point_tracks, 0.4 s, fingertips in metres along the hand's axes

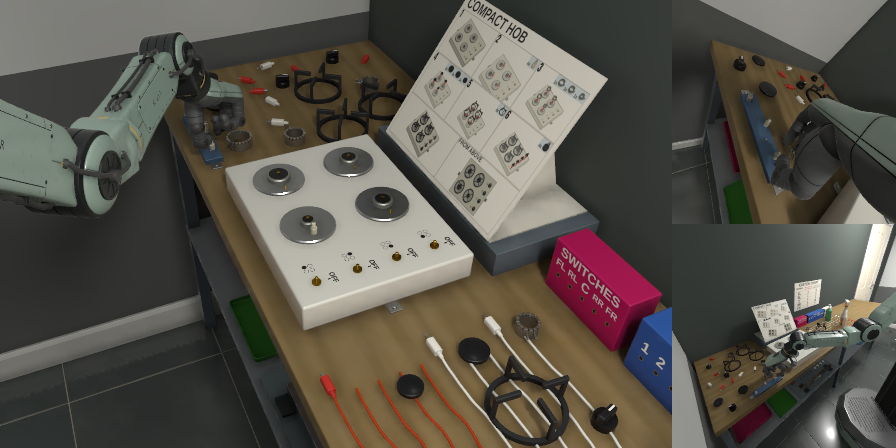R -232 -160 1296, -1 77 64, 42 -58 70, 7, tips 22 38 129, 24 76 130, 8 52 90, -13 49 80. Base. Camera 1559, 1 -77 -64
0: (206.6, 83.0, 1.220)
1: (209.9, 142.9, 1.287)
2: (217.6, 135.9, 1.306)
3 thumb: (0.022, 0.038, 0.129)
4 index: (0.024, 0.076, 0.130)
5 middle: (0.008, 0.052, 0.090)
6 ring: (-0.013, 0.049, 0.080)
base: (0.000, 0.000, 0.000)

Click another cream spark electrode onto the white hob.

0: (207.1, 89.1, 1.228)
1: (210.4, 148.3, 1.296)
2: (218.0, 141.3, 1.315)
4 index: (0.024, 0.076, 0.131)
5 middle: (0.008, 0.052, 0.089)
